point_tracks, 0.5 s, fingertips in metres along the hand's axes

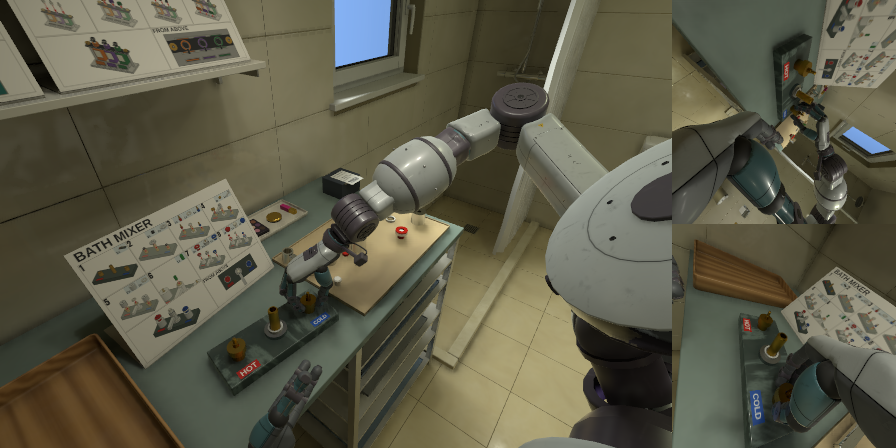R -66 192 854, 3 83 55, -100 7 -6, 27, tips 23 35 153, 35 79 155, 9 87 154. L -52 254 574, 50 -82 27, 3 -29 -96, 119, tips 21 14 152, 30 -130 154, 6 -130 154. Base. Camera 1504, -1 -83 -56
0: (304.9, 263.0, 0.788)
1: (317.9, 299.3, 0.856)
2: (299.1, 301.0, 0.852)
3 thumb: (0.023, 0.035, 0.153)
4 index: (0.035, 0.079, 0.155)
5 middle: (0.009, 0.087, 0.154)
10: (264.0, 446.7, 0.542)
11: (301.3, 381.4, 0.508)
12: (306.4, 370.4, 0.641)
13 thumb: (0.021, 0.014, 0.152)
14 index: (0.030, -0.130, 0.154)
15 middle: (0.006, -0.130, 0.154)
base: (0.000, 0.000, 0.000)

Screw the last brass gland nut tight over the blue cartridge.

0: (303.9, 262.4, 0.790)
1: (312.5, 301.5, 0.850)
2: (302.1, 296.8, 0.864)
3 thumb: (0.024, 0.060, 0.144)
4 index: (0.032, 0.065, 0.150)
5 middle: (0.008, 0.074, 0.149)
10: (264.2, 446.2, 0.543)
11: (301.4, 380.9, 0.509)
12: (306.4, 370.2, 0.642)
